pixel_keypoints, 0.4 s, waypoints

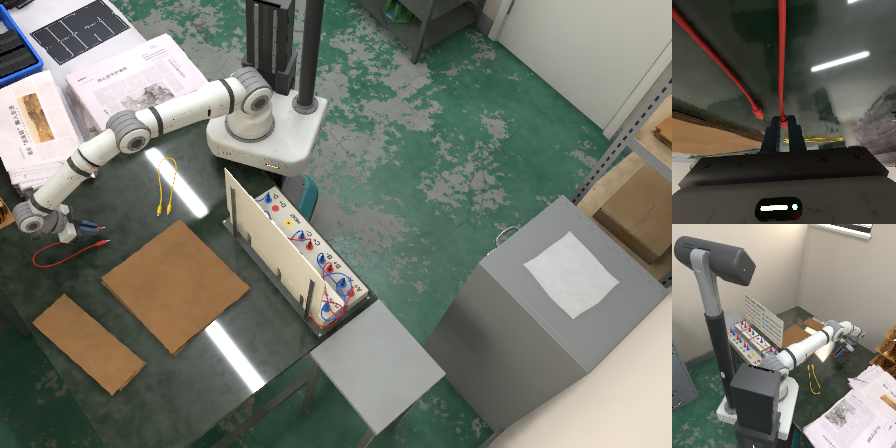R -752 16 2037, 50 16 85, -42 -81 40, 11. Base. Camera 1888, 10 -49 -87

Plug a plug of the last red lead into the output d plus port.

R223455419255477427253469425 B500500500
